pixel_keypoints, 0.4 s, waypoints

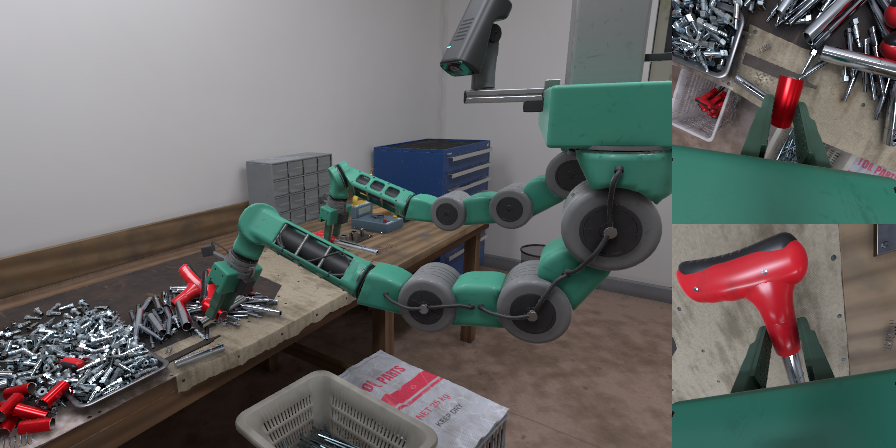R -19 65 1550, -16 90 40, 64 -22 74, 33. L -268 205 1010, -45 84 30, 50 -4 87, 26. Base. Camera 531, -3 -97 -26

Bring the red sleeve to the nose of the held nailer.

R490473423484525437489523419 L437563493403617469396614493 B500500500
